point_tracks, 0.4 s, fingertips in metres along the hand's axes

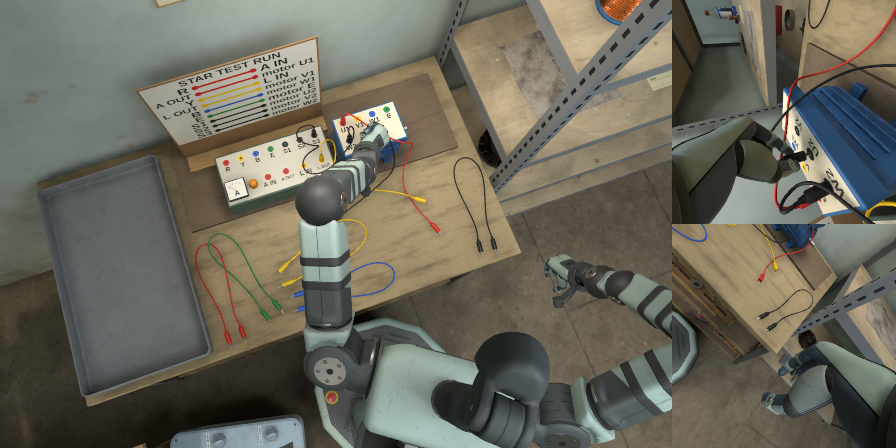R 531 141 1299, 8 54 84, -26 -80 54, 17, tips 13 19 104, 12 60 105, 6 36 62, -8 34 55. L 77 -232 1358, -38 -41 83, -84 53 -12, 0, tips 11 -32 105, 14 -51 106, 5 -38 52, -8 -36 46. Base. Camera 2268, 0 -24 -97
0: (564.8, 256.7, 1.198)
1: (554.4, 286.7, 1.289)
2: (547.1, 273.8, 1.309)
3 thumb: (0.013, 0.019, 0.104)
4 index: (0.012, 0.060, 0.105)
5 middle: (0.006, 0.036, 0.062)
6 ring: (-0.008, 0.034, 0.055)
10: (386.7, 146.2, 1.259)
11: (361.8, 134.6, 1.357)
12: (368.3, 130.6, 1.360)
13 thumb: (0.011, -0.032, 0.105)
14 index: (0.014, -0.051, 0.106)
15 middle: (0.005, -0.038, 0.052)
16 ring: (-0.008, -0.036, 0.046)
base: (0.000, 0.000, 0.000)

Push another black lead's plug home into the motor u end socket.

0: (564.6, 256.6, 1.198)
1: (554.2, 286.7, 1.289)
2: (547.0, 273.7, 1.309)
4 index: (0.012, 0.061, 0.105)
5 middle: (0.006, 0.036, 0.063)
6 ring: (-0.008, 0.035, 0.055)
10: (384.8, 145.8, 1.263)
11: (360.0, 134.4, 1.361)
12: (366.5, 130.5, 1.363)
13 thumb: (0.015, -0.053, 0.096)
14 index: (0.017, -0.028, 0.097)
16 ring: (-0.008, -0.036, 0.047)
